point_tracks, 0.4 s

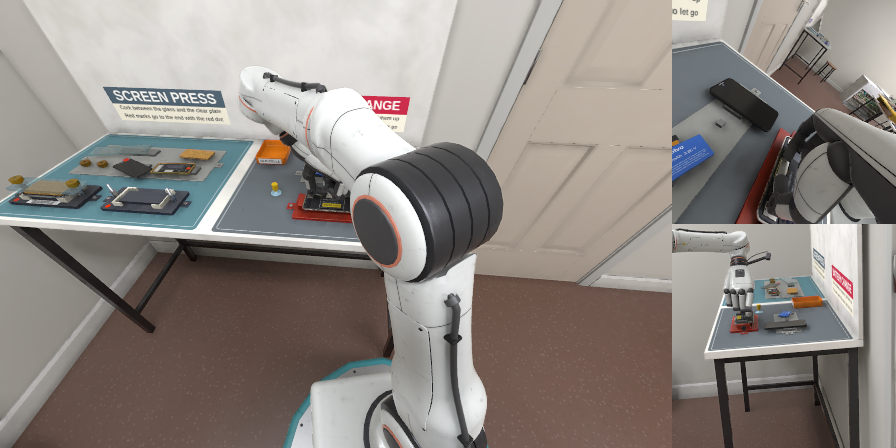R -8 -70 680, -1 70 71, 100 8 -6, 14, tips 24 42 155, 24 91 156, 9 62 91, -14 58 82, -31 59 74. Camera 457, 0 -71 -71
0: (332.3, 156.7, 0.594)
1: (325.9, 196.3, 0.681)
2: (338.4, 197.2, 0.679)
3: (0.024, 0.042, 0.155)
4: (0.024, 0.091, 0.156)
5: (0.009, 0.062, 0.091)
6: (-0.014, 0.058, 0.082)
7: (-0.031, 0.059, 0.074)

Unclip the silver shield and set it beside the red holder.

0: (332.3, 152.7, 0.587)
1: (328.4, 193.5, 0.673)
2: (336.0, 194.0, 0.671)
3: (0.025, 0.056, 0.149)
4: (0.027, 0.077, 0.150)
5: (0.009, 0.063, 0.089)
6: (-0.015, 0.060, 0.080)
7: (-0.030, 0.059, 0.073)
